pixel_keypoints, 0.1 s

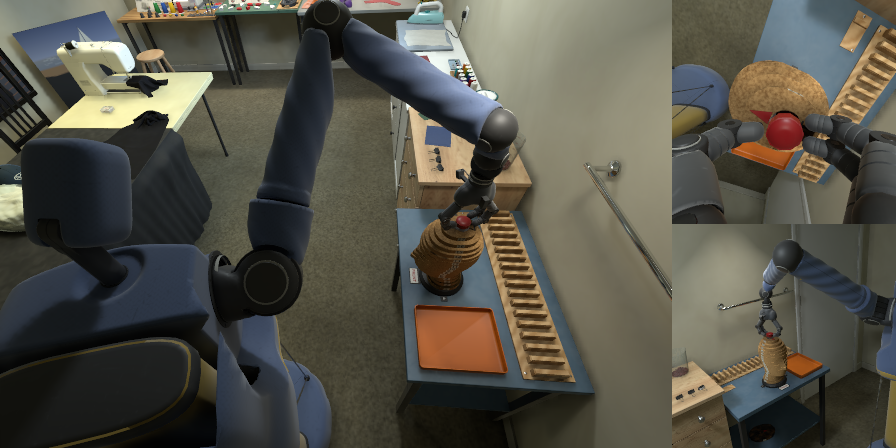R 385 0 946, 5 64 77, 96 -24 13, 46, tips 0 -35 158, 15 34 160, -15 34 160. Base. Camera 1060, -5 -64 -77

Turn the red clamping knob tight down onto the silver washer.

R635457500613502499635494500t500500500i500499500m500499500 B500500500
